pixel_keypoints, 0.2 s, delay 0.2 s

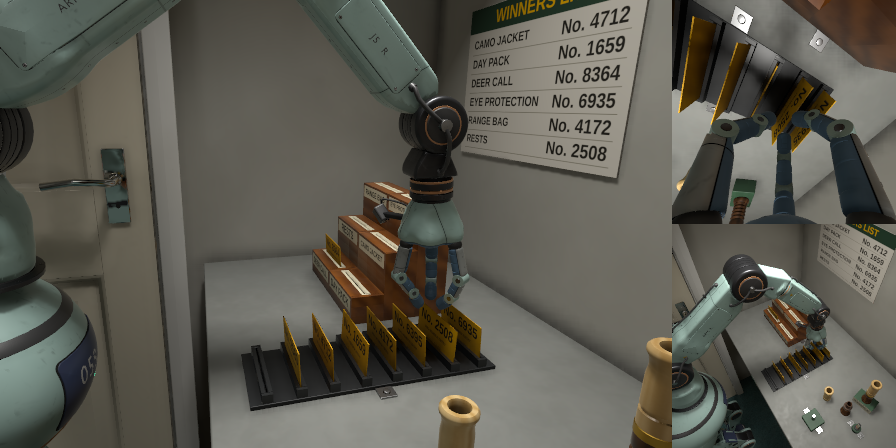R 140 107 666, 5 96 28, 96 -13 26, 22, tips 0 -19 147, 16 9 147, -16 9 146. Base. Camera 364, 2 -97 -25

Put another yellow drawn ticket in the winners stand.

R599525514587641513612634513t500500500i500500500m500500500 B500500500
